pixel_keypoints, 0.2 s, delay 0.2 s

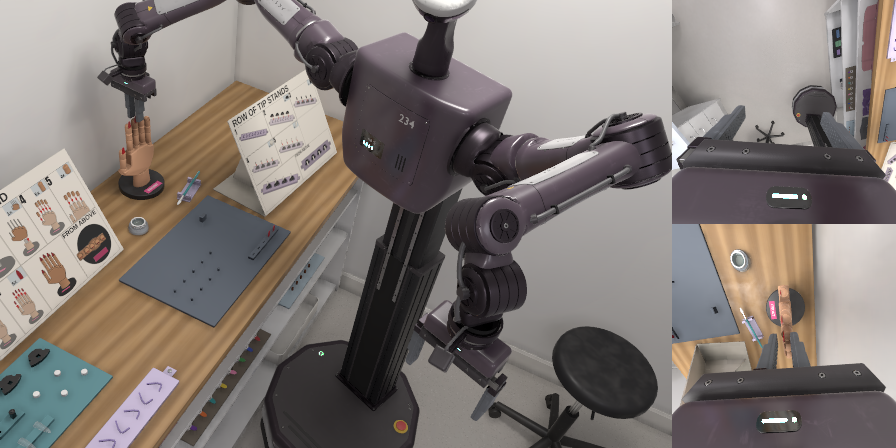R -535 -291 1658, -16 73 67, -87 -42 26, 18. L 158 229 898, -15 73 66, -71 -55 44, 110. Base. Camera 2064, 15 -73 -66

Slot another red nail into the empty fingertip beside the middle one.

R303268488311332488300324488 L632658500573691500644780500
